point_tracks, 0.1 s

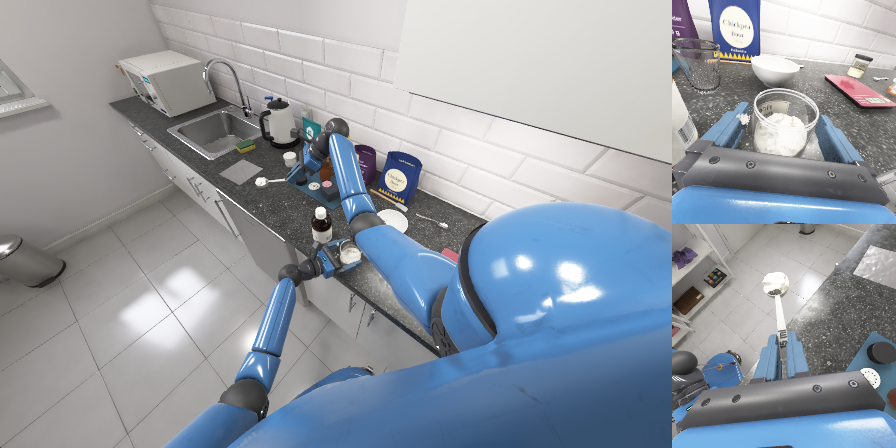R -154 -160 780, -70 53 48, -13 -76 64, 13. L 48 102 795, 84 -26 47, 51 66 -55, 94. Base. Head -29 50. Camera 724, 0 -64 -77
0: (313.4, 153.6, 0.722)
1: (290.9, 180.0, 0.769)
2: (290.8, 174.0, 0.790)
10: (319.0, 263.5, 0.738)
11: (357.8, 263.9, 0.763)
12: (340.1, 240.3, 0.826)
base: (0.000, 0.000, 0.000)
head: (-0.500, 0.872)

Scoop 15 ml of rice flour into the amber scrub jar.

0: (300.8, 148.9, 0.688)
1: (278.2, 175.9, 0.738)
2: (278.3, 172.1, 0.751)
10: (311.3, 263.5, 0.715)
11: (351.7, 264.1, 0.739)
12: (334.2, 239.9, 0.802)
